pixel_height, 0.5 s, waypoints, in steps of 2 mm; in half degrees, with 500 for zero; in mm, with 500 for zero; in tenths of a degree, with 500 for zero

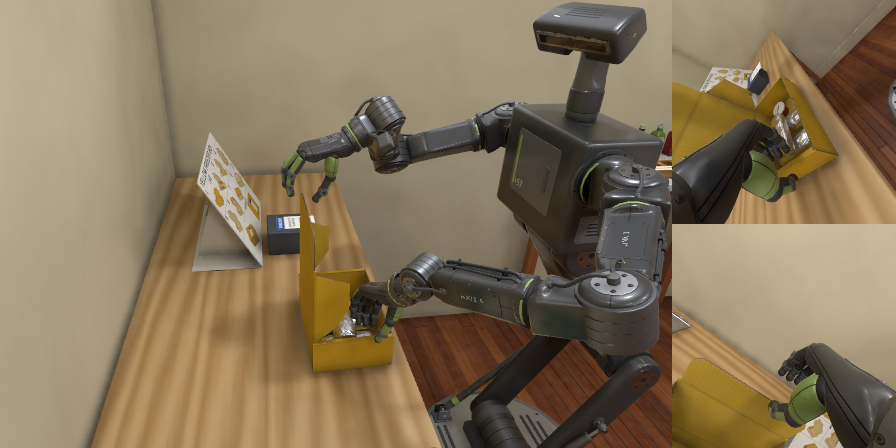R -56 417 921, -34 94 -7, -92 -34 -18, 39, tips 16 20 125, 21 73 126, 4 73 125, -12 73 122, -28 75 109. L 94 659 794, -26 96 -6, 28 1 -96, 32, tips 15 -23 124, 21 -70 125, 4 -70 125, -12 -70 122, -28 -72 109. Base. Camera 1565, 1 47 88, 100 -2 0

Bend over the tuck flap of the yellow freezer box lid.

R304210553500501500481t500509500i500488500m500490500r500488500l500490500 L372344431500501500484t500492500i500510500m500508500r500508500l500510500
